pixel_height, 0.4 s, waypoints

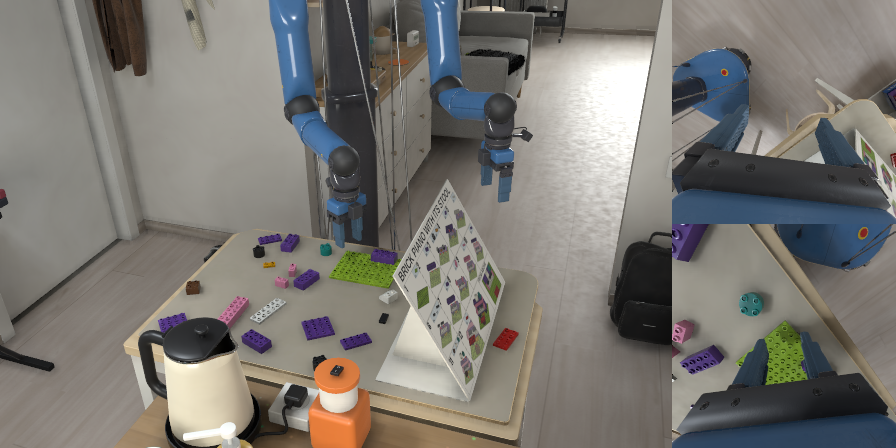R -15 874 1478, 0 100 0, 79 0 61, 46. L 376 782 1544, 0 100 0, 22 0 -97, 94. Base. Camera 938, -3 49 87, 100 6 0

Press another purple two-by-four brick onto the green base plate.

R309233060501571500500 L494188156 B500500500
